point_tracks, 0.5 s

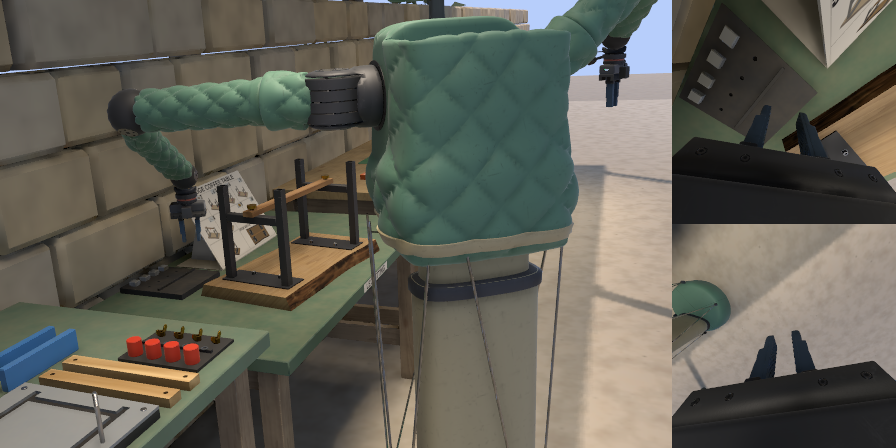R 879 -386 2184, 6 96 27, 68 -23 69, 22. L -477 45 2263, 6 96 27, 99 -8 7, 36. Base. Camera 1491, -6 -96 -27
0: (612.8, 63.1, 2.152)
1: (608.1, 102.5, 2.169)
2: (613.5, 101.0, 2.199)
10: (186.2, 201.4, 2.230)
11: (199.2, 235.9, 2.265)
12: (181.9, 237.3, 2.261)
base: (0.000, 0.000, 0.000)

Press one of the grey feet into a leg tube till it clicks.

0: (612.8, 63.2, 2.152)
1: (608.1, 102.5, 2.169)
2: (613.5, 101.0, 2.199)
10: (173.5, 210.3, 2.253)
11: (186.2, 243.5, 2.298)
12: (169.7, 246.7, 2.274)
